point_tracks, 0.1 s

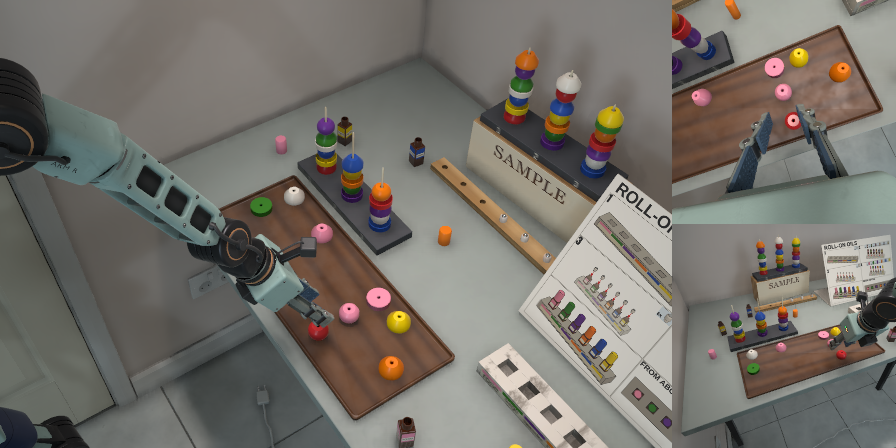R -36 136 1236, 44 41 80, 46 66 -59, 45. Camera 1091, -1 -66 -75
0: (277.5, 279.3, 1.141)
1: (305.3, 290.0, 1.256)
2: (322.3, 318.1, 1.217)

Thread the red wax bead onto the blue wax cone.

0: (277.5, 285.0, 1.137)
1: (305.4, 295.5, 1.252)
2: (322.4, 323.8, 1.214)
